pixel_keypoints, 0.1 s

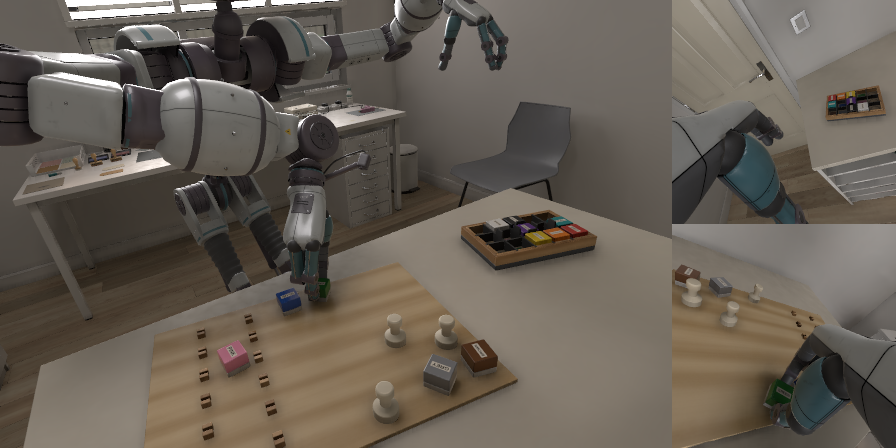R -34 102 675, 10 90 42, -24 43 -87, 16, tips 21 33 153, 23 84 155, 9 54 91. L 340 -415 981, 10 89 44, -70 -26 67, 119, tips 22 14 152, 30 -130 154, 6 -130 154. Camera 425, -10 -89 -44

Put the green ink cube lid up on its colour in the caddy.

R472488496481575487478585506t501506499i501493499m500499496 L633181500
